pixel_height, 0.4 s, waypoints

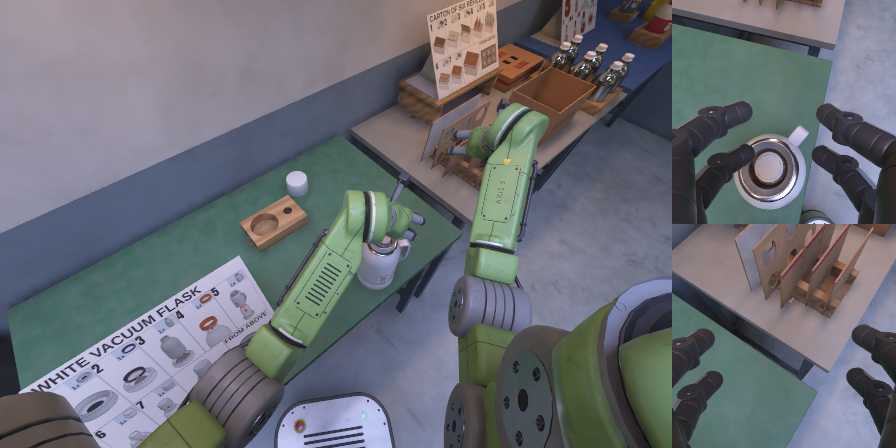R 356 516 589, 19 73 66, 96 0 -27, 100, tips 19 -58 146, 18 58 147, -18 58 146, -18 -58 146. L 144 556 410, 41 73 55, 80 0 -60, 46, tips 18 31 147, 18 -31 147, -18 -31 147, -18 31 147. Base. Camera 847, 0 82 57, 100 0 0

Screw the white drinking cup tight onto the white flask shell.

R475149329500500500499t500500500i500500499m500501500r500500500 L398215289500500500499t500500500i500500500m500500500r500500500 B523476586
